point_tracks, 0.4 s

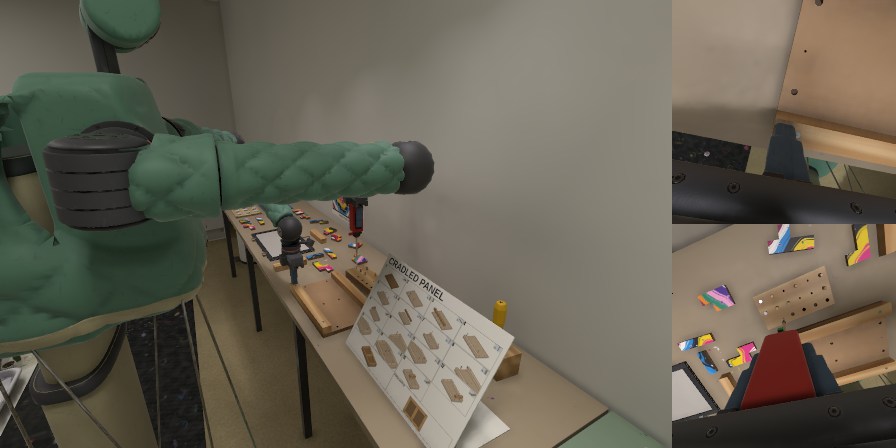R 75 -9 1314, 3 93 35, 33 32 -89, 42. L -156 212 1322, 3 93 36, 45 30 -84, 0. Base. Camera 1515, -3 -93 -36
0: (354.9, 189.2, 1.272)
1: (352.2, 217.9, 1.342)
2: (358.5, 223.2, 1.287)
10: (290.8, 250.5, 1.279)
11: (294.2, 280.8, 1.313)
12: (292.4, 278.4, 1.330)
base: (0.000, 0.000, 0.000)

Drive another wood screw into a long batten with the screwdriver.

0: (335.7, 191.3, 1.266)
1: (334.2, 220.5, 1.331)
2: (338.9, 225.0, 1.285)
10: (290.7, 252.0, 1.282)
11: (294.1, 282.2, 1.316)
12: (292.2, 279.8, 1.333)
